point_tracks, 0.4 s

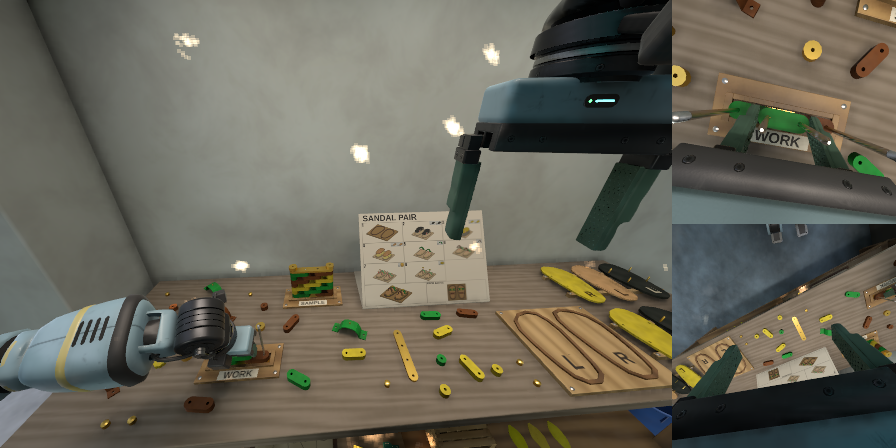R 178 5 214, 0 90 43, -99 -7 15, 110. L -230 303 530, -3 65 76, 100 -2 7, 58. Base. Camera 548, 0 -90 -43
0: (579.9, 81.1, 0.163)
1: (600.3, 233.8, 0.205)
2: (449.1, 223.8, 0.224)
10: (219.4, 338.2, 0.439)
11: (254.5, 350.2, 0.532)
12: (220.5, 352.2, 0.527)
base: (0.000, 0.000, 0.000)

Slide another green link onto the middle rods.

0: (580.1, 80.6, 0.163)
1: (600.4, 233.5, 0.204)
2: (449.1, 223.6, 0.223)
10: (219.3, 338.2, 0.439)
11: (257.0, 350.0, 0.533)
12: (218.0, 352.4, 0.527)
